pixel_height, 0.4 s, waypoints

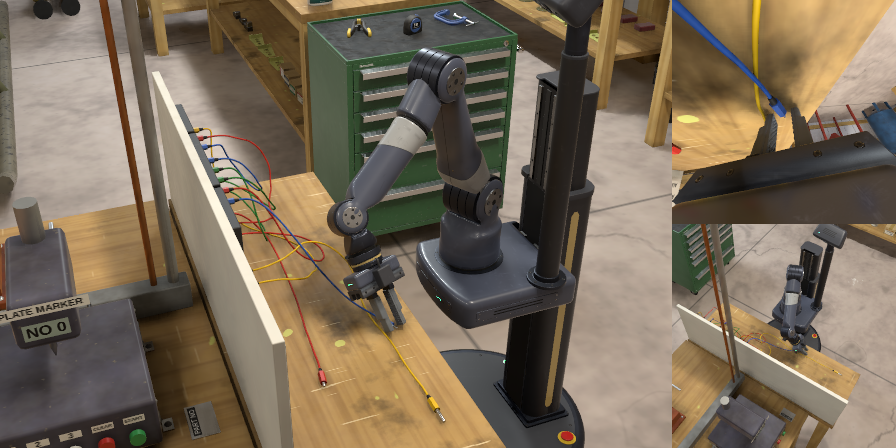R 83 1035 1286, 38 82 -43, 75 0 66, 23. Base. Camera 1051, -2 53 85, 100 3 0

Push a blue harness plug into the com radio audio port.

R384317014500500500497
